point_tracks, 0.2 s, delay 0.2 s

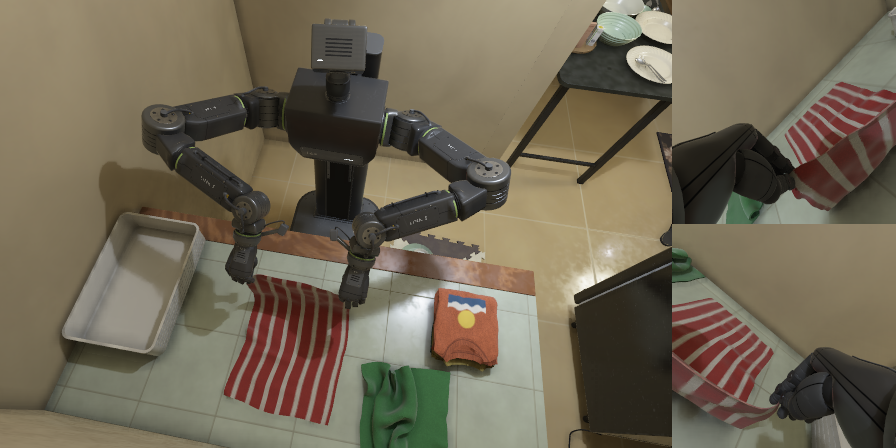R -217 140 933, -5 56 83, -27 79 -55, 0, tips 11 46 100, 18 39 104, 4 31 101, -10 38 102, -23 40 91. L 24 185 916, -6 56 83, 28 -79 55, 0, tips 11 -35 103, 18 -43 106, 2 -44 107, -11 -38 102, -23 -40 92. Base. Camera 1909, 2 -46 -89
0: (241.9, 255.2, 0.834)
1: (250.8, 274.7, 0.939)
2: (247.7, 281.6, 0.928)
3: (0.011, 0.046, 0.100)
4: (0.018, 0.039, 0.104)
5: (0.004, 0.031, 0.101)
6: (-0.010, 0.038, 0.102)
7: (-0.023, 0.040, 0.091)
10: (348.9, 276.2, 0.817)
11: (345.7, 293.8, 0.922)
12: (343.6, 301.0, 0.911)
13: (0.011, -0.035, 0.103)
14: (0.018, -0.043, 0.106)
15: (0.002, -0.044, 0.107)
16: (-0.011, -0.038, 0.102)
17: (-0.023, -0.040, 0.092)
base: (0.000, 0.000, 0.000)

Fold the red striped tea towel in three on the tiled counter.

0: (242.4, 245.0, 0.846)
1: (252.9, 260.6, 0.957)
2: (250.5, 267.7, 0.948)
3: (0.017, 0.068, 0.085)
4: (0.015, 0.021, 0.094)
5: (0.005, 0.029, 0.100)
6: (-0.010, 0.039, 0.102)
10: (350.9, 264.0, 0.831)
11: (349.0, 277.7, 0.942)
12: (346.5, 284.8, 0.933)
13: (0.018, -0.067, 0.083)
14: (0.016, -0.021, 0.094)
15: (0.004, -0.030, 0.099)
